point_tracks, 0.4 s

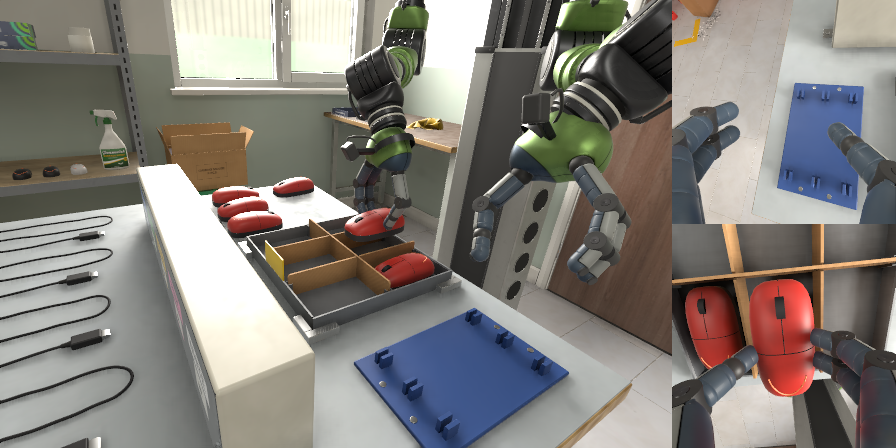R 75 -17 638, -11 91 40, -52 -39 76, 44, tips 0 -30 144, 12 30 146, -12 31 146. L 185 29 345, -37 91 -20, -59 -7 81, 79, tips 0 49 146, 12 -48 146, -12 -48 147. Camera 333, 4 -91 -41
0: (388.2, 146.4, 0.590)
1: (388.3, 220.6, 0.614)
2: (366.6, 207.2, 0.662)
3: (0.000, -0.030, 0.144)
4: (0.012, 0.030, 0.146)
5: (-0.012, 0.031, 0.146)
10: (558.5, 145.0, 0.369)
11: (480.1, 246.5, 0.386)
12: (586.8, 260.4, 0.305)
13: (0.000, 0.049, 0.146)
14: (0.012, -0.048, 0.146)
15: (-0.012, -0.048, 0.147)

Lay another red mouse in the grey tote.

0: (374.8, 158.1, 0.585)
1: (381.6, 228.5, 0.623)
2: (365.0, 217.7, 0.660)
3: (0.000, -0.001, 0.134)
4: (0.012, 0.006, 0.140)
5: (-0.012, 0.007, 0.139)
10: (558.2, 145.0, 0.369)
11: (479.6, 246.4, 0.386)
12: (586.8, 260.3, 0.305)
14: (0.012, -0.048, 0.147)
